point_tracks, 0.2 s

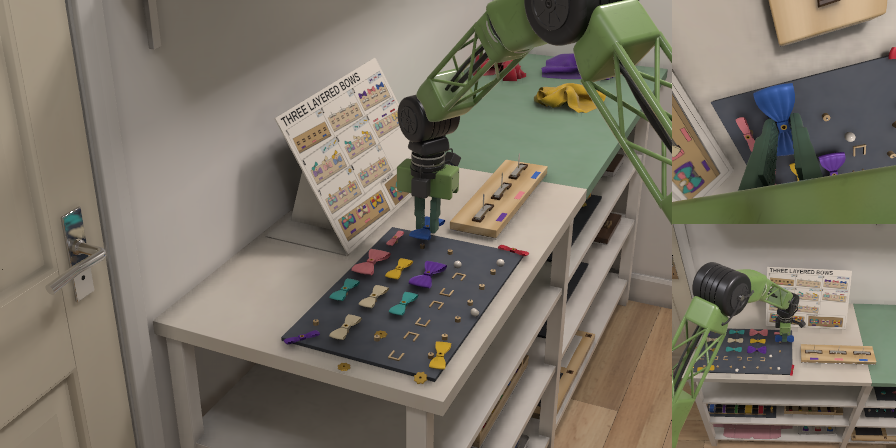R 179 15 1904, 3 89 45, 89 18 -42, 18. Base. Camera 910, -3 -89 -45
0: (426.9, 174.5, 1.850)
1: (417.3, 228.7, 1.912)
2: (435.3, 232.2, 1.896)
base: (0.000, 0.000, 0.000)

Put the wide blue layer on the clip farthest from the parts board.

0: (438.9, 159.2, 1.880)
1: (433.2, 213.7, 1.938)
2: (442.6, 215.5, 1.930)
